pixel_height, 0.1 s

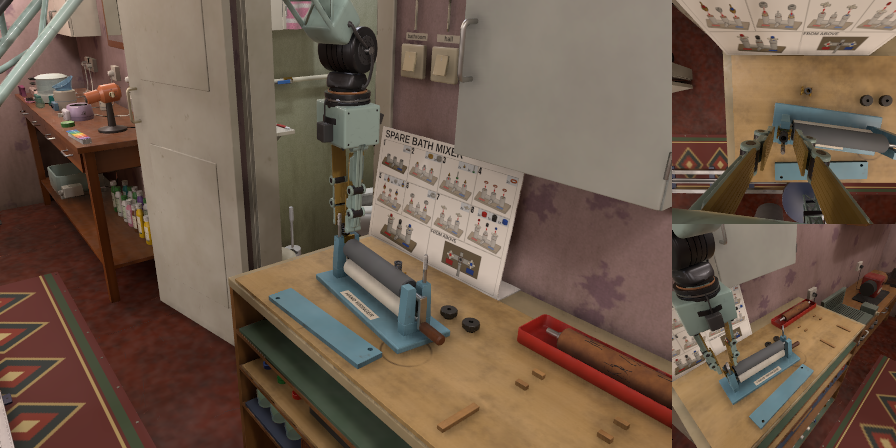R 22 429 1075, 0 100 0, 48 0 -88, 38. Base. Camera 591, 0 38 92, 100 0 0

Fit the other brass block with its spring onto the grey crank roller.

R346195207500500500500 B500500500
